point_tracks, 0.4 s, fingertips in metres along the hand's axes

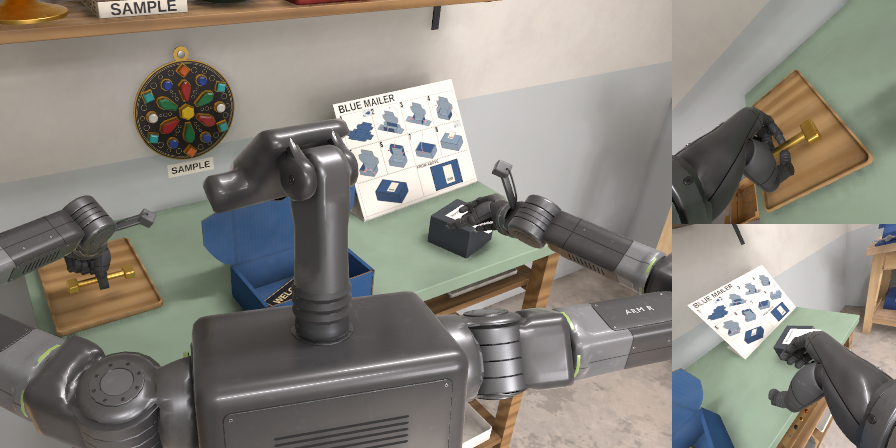R 250 -12 1226, -71 24 66, 55 -40 73, 50, tips 15 14 124, 21 79 125, 4 79 125, -13 80 121, -28 81 109. L -459 116 1187, -4 86 50, 51 45 -74, 1, tips 17 -34 106, 18 -57 108, 6 -43 68, -10 -40 60, -21 -40 55. Base. Camera 1569, 4 -86 -51
0: (512.0, 201.2, 1.146)
1: (451.4, 223.8, 1.200)
2: (465.2, 210.3, 1.251)
3 thumb: (0.015, 0.014, 0.124)
4 index: (0.021, 0.079, 0.125)
5 middle: (0.004, 0.079, 0.125)
6 ring: (-0.013, 0.080, 0.121)
7 little: (-0.028, 0.081, 0.109)
10: (90.4, 229.7, 1.127)
11: (101.9, 285.1, 1.179)
12: (99.5, 279.4, 1.195)
13 thumb: (0.017, -0.034, 0.106)
14 index: (0.018, -0.057, 0.108)
15 middle: (0.006, -0.043, 0.068)
16 ring: (-0.010, -0.040, 0.060)
17 little: (-0.021, -0.040, 0.055)
base: (0.000, 0.000, 0.000)

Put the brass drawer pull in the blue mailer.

0: (512.0, 201.5, 1.147)
1: (451.4, 224.0, 1.201)
2: (465.2, 210.5, 1.252)
10: (115.7, 214.8, 1.070)
11: (126.0, 272.5, 1.126)
12: (123.1, 266.8, 1.140)
13 thumb: (0.018, -0.040, 0.103)
14 index: (0.020, -0.050, 0.104)
15 middle: (0.006, -0.044, 0.064)
16 ring: (-0.010, -0.041, 0.057)
17 little: (-0.021, -0.040, 0.051)
